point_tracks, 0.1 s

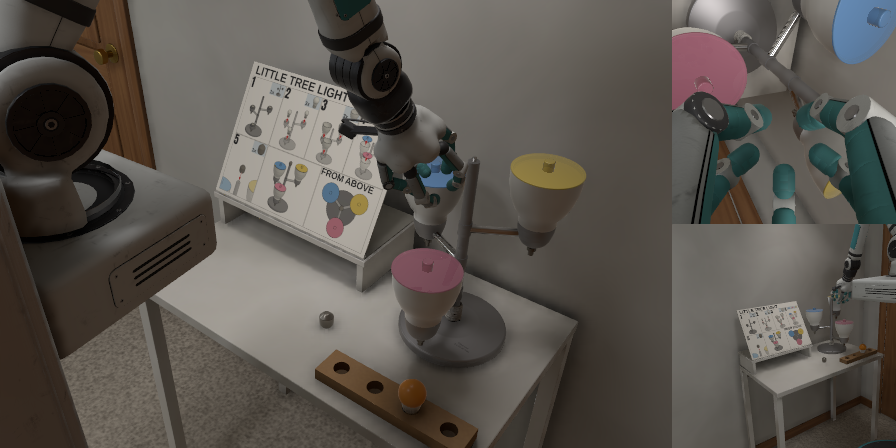R 148 -65 976, 44 51 74, 88 -38 -27, 40, tips 0 -28 147, 27 -9 147, 17 22 146, -16 23 146, -27 -8 147. Base. Camera 845, 0 -83 -55
0: (403.7, 131.3, 0.887)
1: (414.7, 188.0, 0.984)
2: (451.4, 172.2, 0.968)
3: (0.000, -0.028, 0.147)
4: (0.027, -0.009, 0.147)
5: (0.017, 0.022, 0.146)
6: (-0.016, 0.023, 0.146)
7: (-0.027, -0.008, 0.147)
base: (0.000, 0.000, 0.000)

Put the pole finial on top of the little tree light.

0: (374.0, 155.7, 0.907)
1: (388.5, 210.5, 1.001)
2: (420.4, 187.6, 0.995)
6: (-0.016, 0.022, 0.147)
